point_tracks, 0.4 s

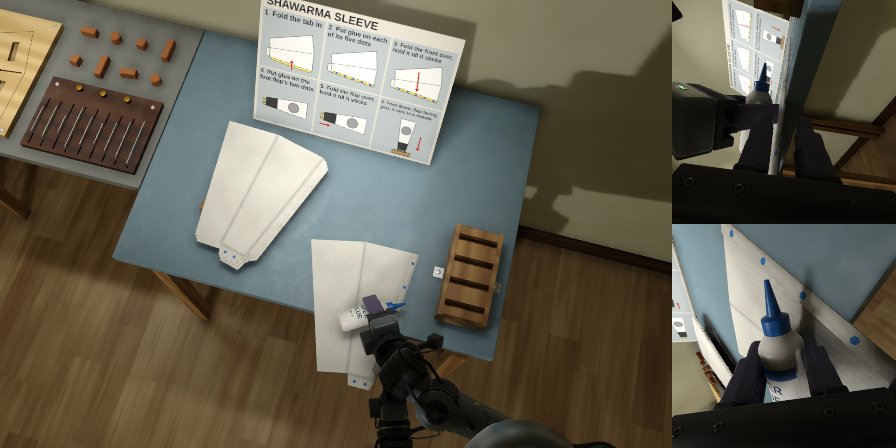R 75 176 1302, -21 -40 89, 19 88 44, 39. L 106 272 1298, -6 -93 35, 0 35 94, 26. Base. Camera 2091, 0 -35 -94
0: (388.3, 343.7, 1.195)
1: (369.3, 297.9, 1.289)
2: (374.2, 321.6, 1.315)
10: (392.7, 418.8, 1.256)
11: (386.4, 358.9, 1.320)
12: (388.1, 355.3, 1.277)
base: (0.000, 0.000, 0.000)

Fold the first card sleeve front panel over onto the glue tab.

0: (390.8, 338.1, 1.172)
1: (374.3, 299.5, 1.275)
2: (375.1, 308.3, 1.284)
10: (373.9, 426.4, 1.251)
11: (375.7, 365.8, 1.314)
12: (376.9, 362.5, 1.272)
